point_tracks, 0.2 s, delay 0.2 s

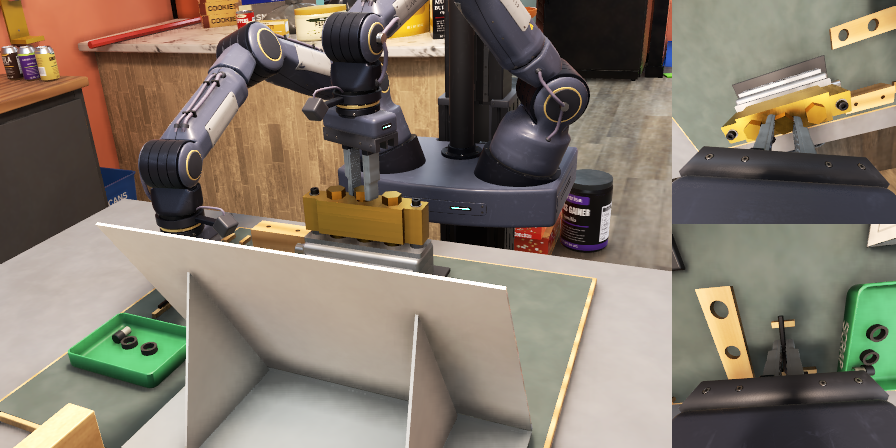R -216 119 1045, 7 91 41, -44 40 -81, 6. L 41 -53 1023, 7 91 41, -67 -26 70, 25. Base. Camera 542, -8 -91 -41
0: (182.0, 229.6, 0.996)
1: (199.9, 296.2, 1.055)
2: (189.8, 304.3, 1.034)
10: (357.2, 110.2, 0.974)
11: (351.9, 184.8, 1.039)
12: (372.6, 191.4, 1.007)
base: (0.000, 0.000, 0.000)

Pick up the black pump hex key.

0: (180.6, 222.3, 0.991)
1: (197.6, 290.4, 1.048)
2: (189.7, 296.7, 1.032)
10: (357.1, 112.0, 0.976)
11: (359.1, 187.7, 1.033)
12: (365.0, 191.7, 1.016)
